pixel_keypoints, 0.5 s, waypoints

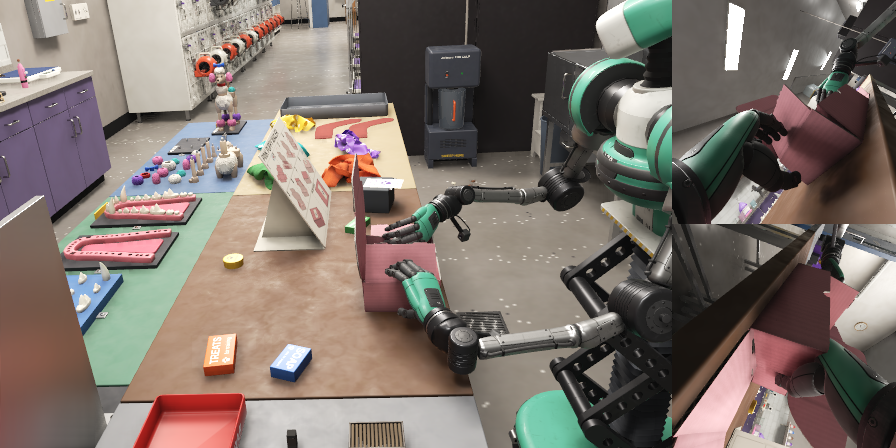R 135 50 1423, -90 36 23, -9 39 -92, 0, tips 15 42 125, 21 54 125, 4 54 126, -13 51 121, -27 51 110. L 136 139 1174, -48 13 87, -1 99 -15, 60, tips 15 -9 124, 21 -84 125, 4 -84 125, -13 -85 121, -28 -87 109. Base. Camera 1476, -5 -91 -40

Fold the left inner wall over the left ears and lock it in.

R600510504553531502553536502t503523490i499489495m501494497r501497499l500500500 L594549548559605526558548547t500500500i500500500m500500499r500500500l500500500 B500500500
